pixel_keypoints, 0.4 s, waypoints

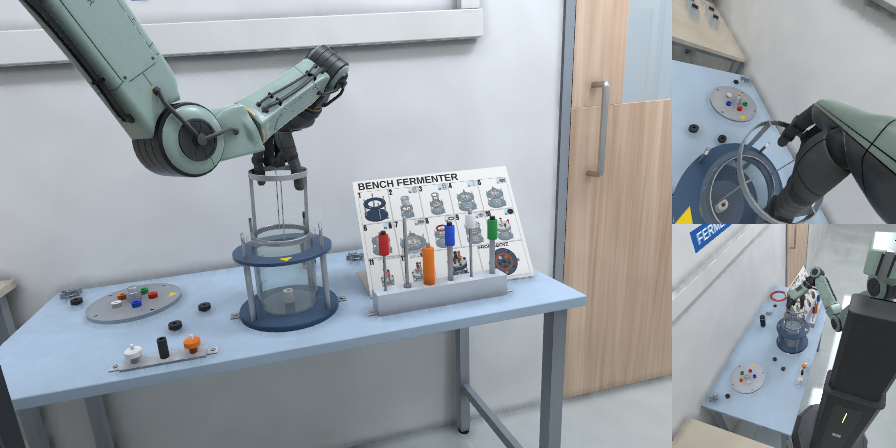R -131 -99 961, -2 94 33, -78 -22 59, 56, tips 10 -1 149, 29 96 153, 8 53 90, -13 49 80. Base. Camera 439, -8 -97 -24

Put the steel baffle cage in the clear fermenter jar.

R436353508455440495423431514t497480494i502518498m500500499r500500500 B500500500
